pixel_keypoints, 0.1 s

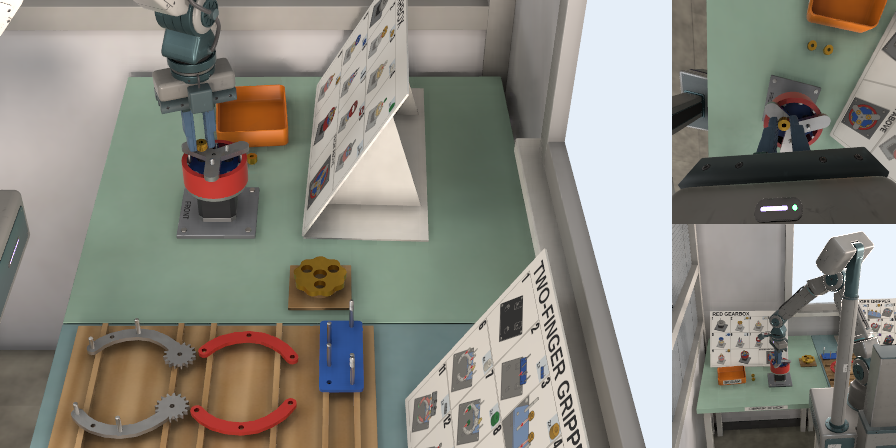R -202 -126 1673, 1 77 64, 94 -22 24, 17. Base. Camera 1104, 0 -77 -64

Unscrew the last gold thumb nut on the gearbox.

R357271499357379497372367502 B500500500
